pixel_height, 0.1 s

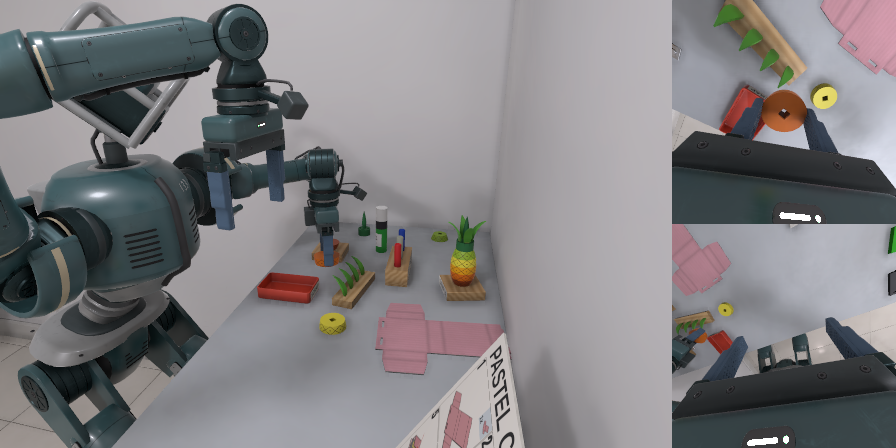R -116 177 549, 0 100 0, -40 0 -91, 110. L -32 410 890, 1 100 -2, 14 -2 -99, 56. Base. Camera 535, -1 35 94, 100 3 0

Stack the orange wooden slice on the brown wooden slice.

R252204358 L326241134501497500490 B500500500
